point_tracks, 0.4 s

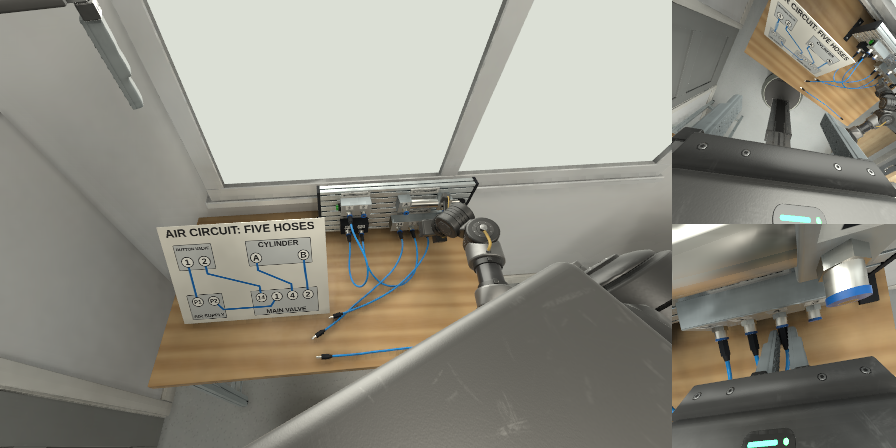R 308 30 935, -3 19 98, 100 -6 5, 13. L -255 -107 254, 0 63 78, 89 -35 29, 110. Base. Head -27 51. Camera 807, 0 -63 -78
0: (440.4, 225.2, 0.818)
1: (421.1, 232.0, 0.934)
2: (430.6, 231.4, 0.936)
10: (-103.5, -91.7, 0.160)
11: (135.4, 90.9, 0.272)
12: (-32.3, 124.0, 0.235)
base: (0.000, 0.000, 0.000)
head: (-0.472, 0.890)

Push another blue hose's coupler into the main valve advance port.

0: (440.8, 225.7, 0.815)
1: (419.3, 232.7, 0.932)
2: (433.0, 231.8, 0.934)
10: (-107.9, -92.5, 0.159)
11: (134.1, 91.3, 0.271)
12: (-34.6, 124.8, 0.234)
base: (0.000, 0.000, -0.001)
head: (-0.471, 0.888)
